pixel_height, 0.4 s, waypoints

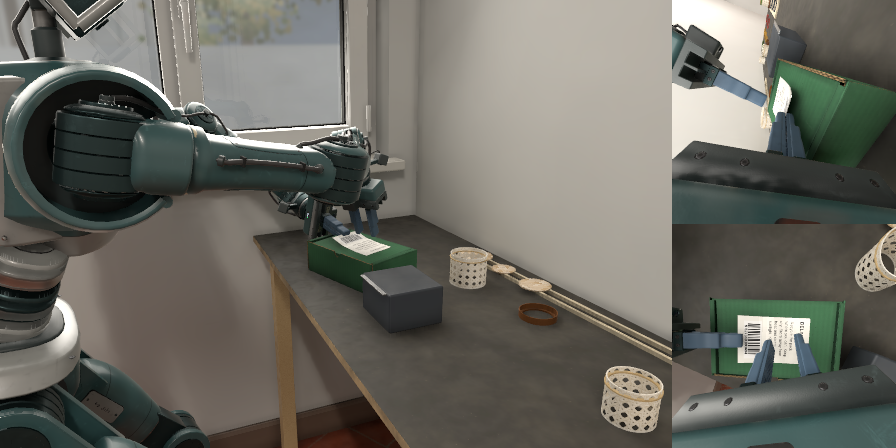R 59 337 1091, 20 94 29, 82 0 -57, 29. L 9 366 1152, 63 28 -73, -18 96 21, 0. Base. Camera 454, -1 29 96, 100 2 0

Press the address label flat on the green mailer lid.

R366239091 L343232089500499500500 B500500500
